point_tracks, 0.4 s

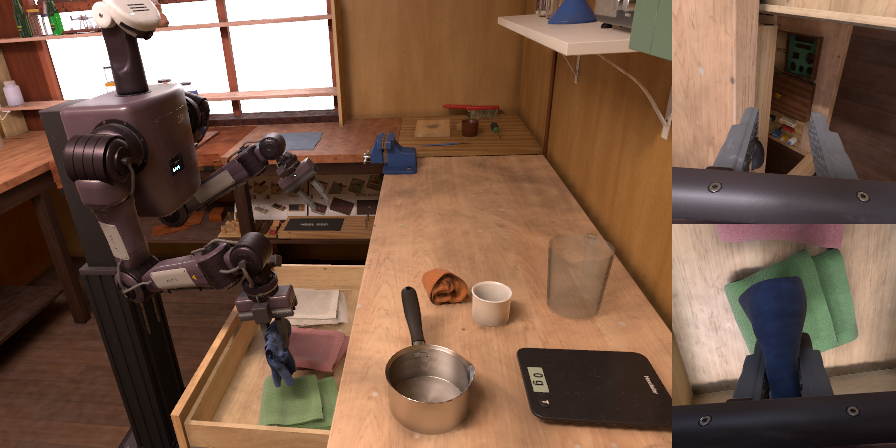R -119 243 1030, 20 90 39, 97 -13 -20, 19. L -49 -67 1463, 63 73 25, -77 53 36, 40. Base. Camera 1514, -7 -91 -42
0: (262.4, 291.7, 0.983)
1: (268.6, 341.4, 1.034)
2: (286.5, 339.8, 1.026)
10: (291.7, 169.1, 1.433)
11: (310.6, 205.7, 1.474)
12: (326.0, 194.5, 1.452)
base: (0.000, 0.000, 0.000)

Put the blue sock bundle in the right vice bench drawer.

0: (260.7, 300.6, 0.984)
1: (266.5, 349.8, 1.034)
2: (280.2, 349.2, 1.028)
10: (291.6, 169.1, 1.433)
11: (310.6, 205.7, 1.474)
12: (326.0, 194.5, 1.452)
